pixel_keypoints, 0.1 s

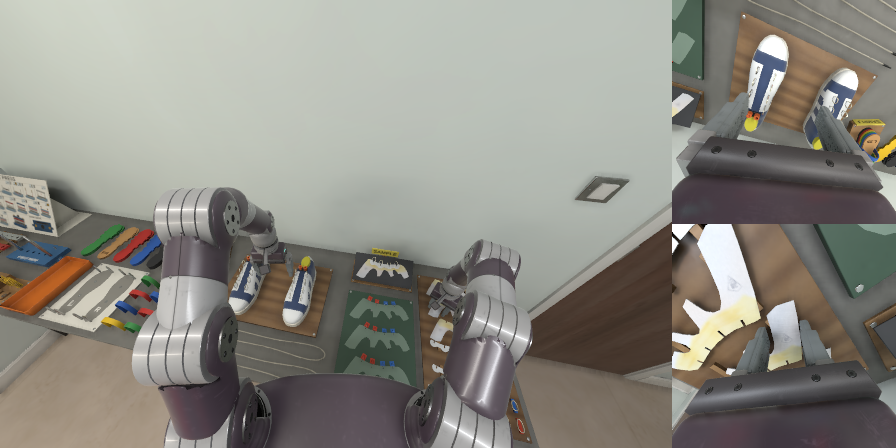R 408 338 899, -1 72 69, -76 -45 47, 44. L -203 158 752, 0 72 69, -100 -1 2, 94. Base. Camera 885, 0 -72 -69

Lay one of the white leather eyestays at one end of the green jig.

R610601500606631503593619497 L431534500422568500456569500 B500500500
